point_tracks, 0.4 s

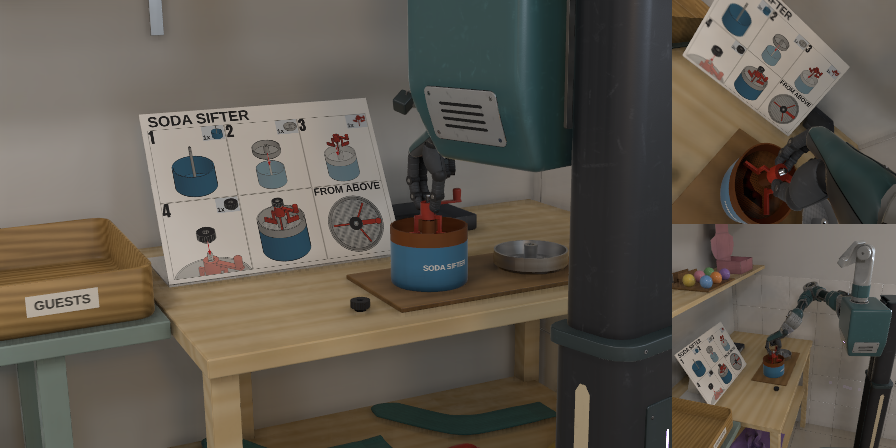R 145 -34 1551, 3 97 22, -39 -20 90, 16, tips 15 31 124, 24 62 125, 6 61 125, -10 42 58, -21 41 53. Base. Camera 466, -3 -97 -23
0: (427.3, 124.3, 1.524)
1: (433.4, 203.2, 1.535)
2: (422.5, 199.2, 1.567)
3: (0.015, 0.031, 0.124)
4: (0.024, 0.062, 0.125)
5: (0.006, 0.061, 0.125)
6: (-0.010, 0.042, 0.058)
7: (-0.021, 0.041, 0.053)
base: (0.000, 0.000, 0.000)

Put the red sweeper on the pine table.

0: (425.6, 82.8, 1.509)
1: (429.3, 162.0, 1.527)
2: (423.0, 160.1, 1.546)
3: (0.017, 0.049, 0.118)
4: (0.022, 0.053, 0.122)
5: (0.006, 0.054, 0.122)
6: (-0.010, 0.043, 0.056)
7: (-0.021, 0.041, 0.051)
